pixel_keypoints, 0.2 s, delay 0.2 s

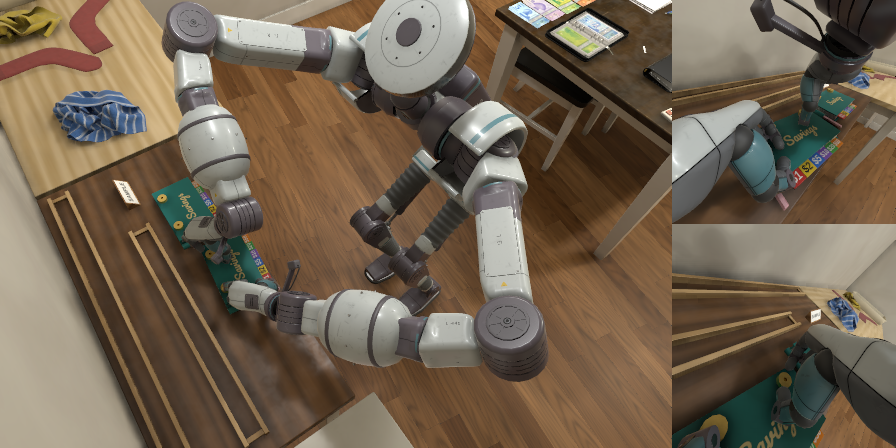R -328 78 1370, 0 55 83, -88 -39 26, 19, tips 24 30 133, 25 85 135, 9 54 91. L -212 151 1329, -5 -10 99, 100 -5 5, 6, tips 26 -40 132, 26 -77 134, 9 -54 91. Camera 1218, 1 -55 -83

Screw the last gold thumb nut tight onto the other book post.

R362507499378540506367547493t500501500i500500500m500500502 L411606503423587503410588503t498501501i500499501m500500499
